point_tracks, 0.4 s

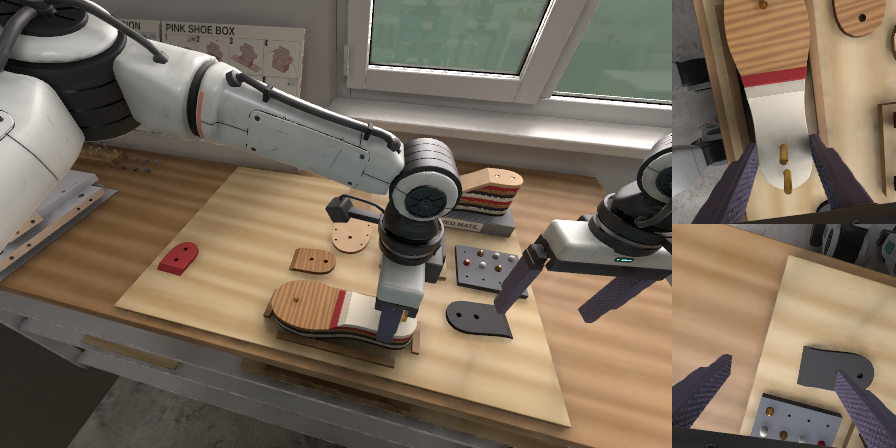R 326 131 440, 0 71 70, -99 -8 8, 119. L 82 143 447, 0 72 70, 24 -68 69, 58. Base. Camera 481, 0 -71 -70
0: (593.5, 259.3, 0.356)
1: (591.4, 311.7, 0.435)
2: (497.8, 302.7, 0.446)
10: (398.6, 267.6, 0.363)
11: (389.3, 292.5, 0.474)
12: (383.6, 337.1, 0.419)
base: (0.000, 0.000, 0.000)

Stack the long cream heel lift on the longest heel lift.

0: (593.4, 259.2, 0.356)
1: (591.3, 311.6, 0.435)
2: (497.7, 302.7, 0.446)
10: (398.6, 267.7, 0.363)
11: (389.7, 288.7, 0.479)
12: (383.0, 342.0, 0.414)
